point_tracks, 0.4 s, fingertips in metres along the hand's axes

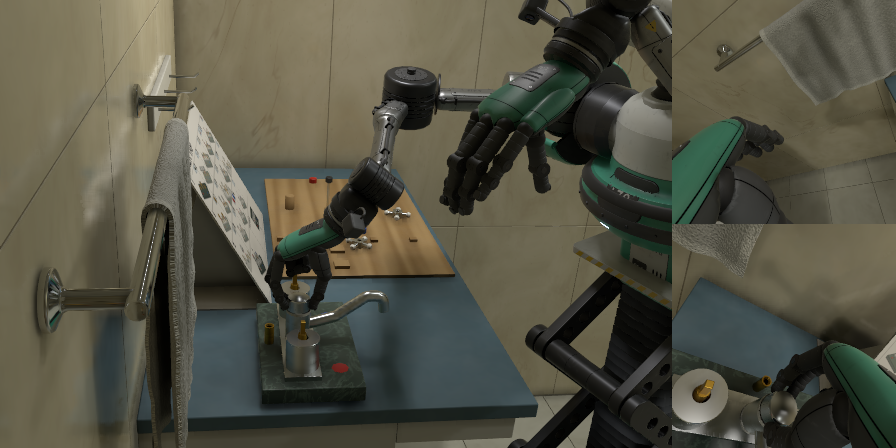R -57 117 1159, -5 92 39, -99 -10 11, 26, tips 15 26 124, 25 67 126, 6 68 125, -10 42 57, -22 41 51. L 168 -36 783, -5 92 39, 89 -14 43, 96, tips 15 12 123, 21 -106 124, 4 -106 125, -13 -107 122, -28 -104 102. Base. Camera 669, 5 -92 -39
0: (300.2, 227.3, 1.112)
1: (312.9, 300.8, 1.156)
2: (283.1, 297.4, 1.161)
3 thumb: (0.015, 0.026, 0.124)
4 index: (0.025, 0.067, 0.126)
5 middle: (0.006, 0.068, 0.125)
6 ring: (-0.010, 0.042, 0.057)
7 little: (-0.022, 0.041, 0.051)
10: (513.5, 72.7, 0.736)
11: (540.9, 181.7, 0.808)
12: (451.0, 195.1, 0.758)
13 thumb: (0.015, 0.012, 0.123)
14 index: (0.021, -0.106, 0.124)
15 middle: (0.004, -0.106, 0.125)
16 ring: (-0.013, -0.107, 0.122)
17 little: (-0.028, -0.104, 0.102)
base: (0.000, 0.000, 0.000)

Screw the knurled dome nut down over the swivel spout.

0: (300.8, 226.6, 1.111)
1: (304.6, 302.2, 1.148)
2: (291.3, 294.0, 1.169)
3 thumb: (0.018, 0.039, 0.121)
4 index: (0.023, 0.058, 0.123)
5 middle: (0.006, 0.061, 0.123)
6 ring: (-0.011, 0.042, 0.057)
7 little: (-0.021, 0.042, 0.051)
10: (513.9, 72.7, 0.736)
11: (541.1, 181.7, 0.808)
12: (451.3, 195.0, 0.758)
